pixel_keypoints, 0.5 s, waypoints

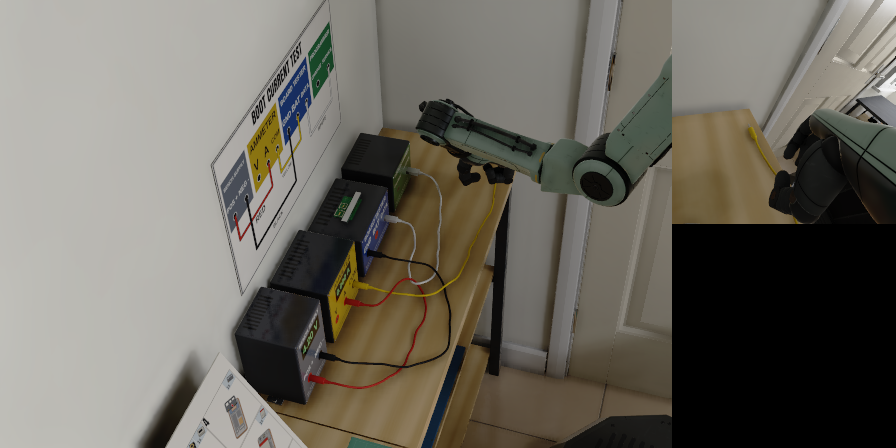R 314 -93 1961, 4 62 79, 96 -24 14, 10, tips 22 35 128, 23 77 131, 8 53 89, -14 48 79. Base. Camera 1389, -8 -71 -70

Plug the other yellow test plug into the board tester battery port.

R668359531657417531674415528t500499500i500500500m500500500r500500500 B500500500
